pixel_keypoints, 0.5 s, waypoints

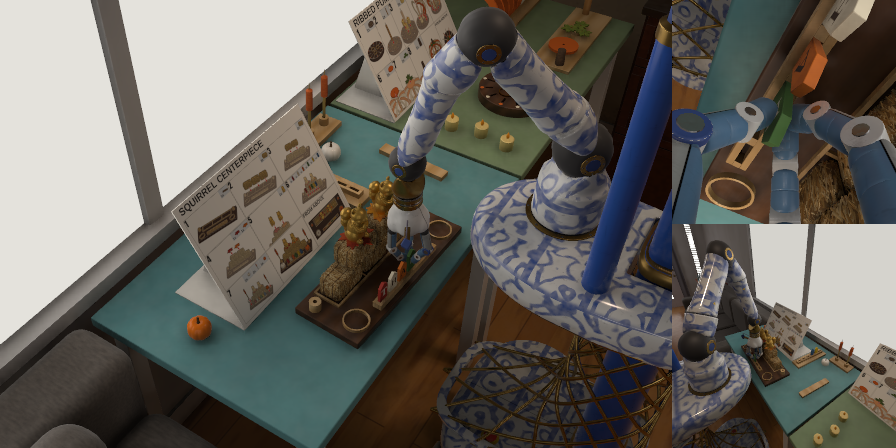R 158 68 1725, 7 75 66, -80 -35 48, 3, tips 0 -13 146, 5 5 145, -7 5 144. Base. Camera 1320, -1 -72 -70

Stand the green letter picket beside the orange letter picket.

R571486502575551503568546501t500511494i488492492m510493493 B500500500
